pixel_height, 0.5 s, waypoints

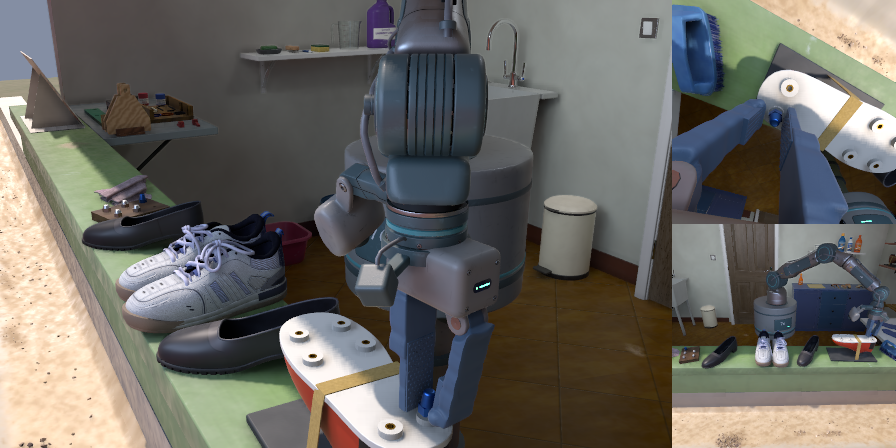R 69 326 492, 0 100 1, -60 -1 80, 24. Base. Camera 470, 0 33 95, 100 1 0

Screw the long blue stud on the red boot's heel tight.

R422399142500468500486 B501500500
